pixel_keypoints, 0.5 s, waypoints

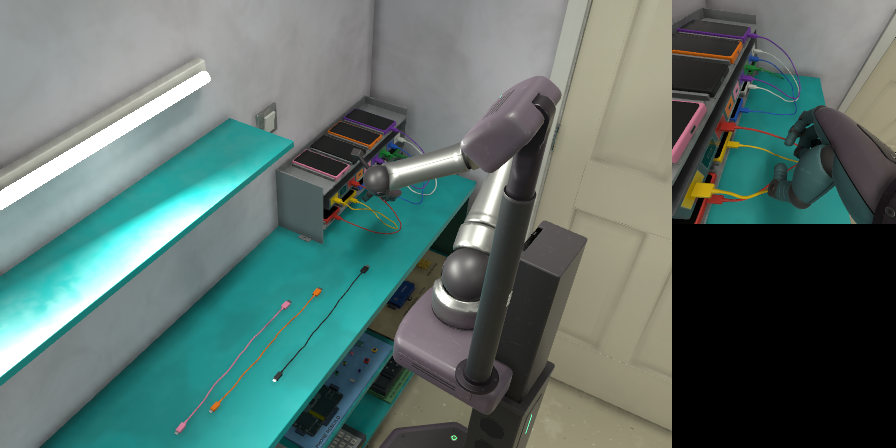R 110 -84 1969, -35 44 83, 73 -43 54, 14, tips 17 26 106, 17 67 108, 6 44 74, -10 40 66, -22 39 60. Base. Camera 2165, 1 -77 -64

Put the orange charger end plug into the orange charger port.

R544470441527499450541495447t500500500i500500500m500500500r500500500l500500500 B500500500
